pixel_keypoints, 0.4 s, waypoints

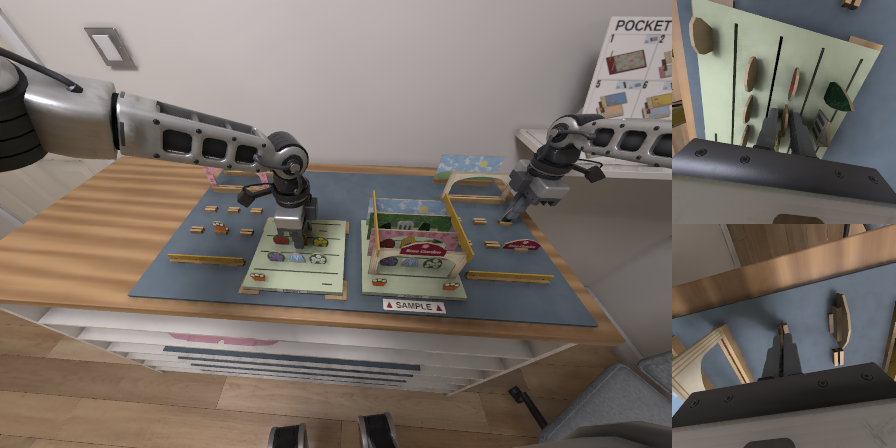R 448 -27 570, 0 69 72, -7 72 -69, 2. L -82 34 513, 0 70 72, 7 -72 69, 18. Base. Head -6 46. Camera 1299, 0 -70 -72

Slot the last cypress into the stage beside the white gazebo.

R719385409682453419685459427 L441430439454490451450509448 B500500500
